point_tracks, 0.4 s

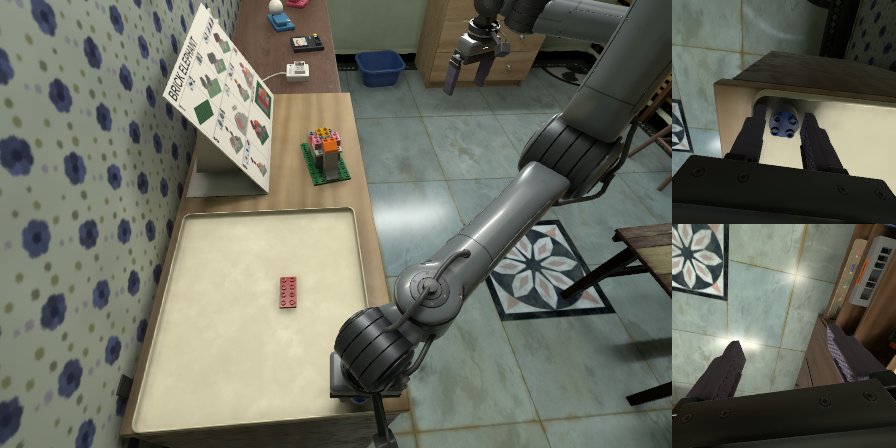R 342 -372 912, -3 61 79, -89 34 -29, 94. L 37 263 538, -2 61 79, -100 -1 -2, 40. Base. Camera 609, 3 -61 -79
0: (479.3, 36.8, 0.817)
1: (479.6, 79.1, 0.929)
2: (446.2, 88.5, 0.895)
10: (365.7, 369.1, 0.443)
11: (339.6, 390.2, 0.537)
12: (377.9, 390.0, 0.539)
base: (0.000, 0.000, 0.000)

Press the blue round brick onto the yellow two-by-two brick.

0: (479.3, 36.7, 0.817)
1: (479.5, 79.0, 0.929)
2: (446.2, 88.5, 0.895)
10: (365.7, 368.5, 0.445)
11: (352.2, 389.7, 0.539)
12: (365.1, 389.6, 0.540)
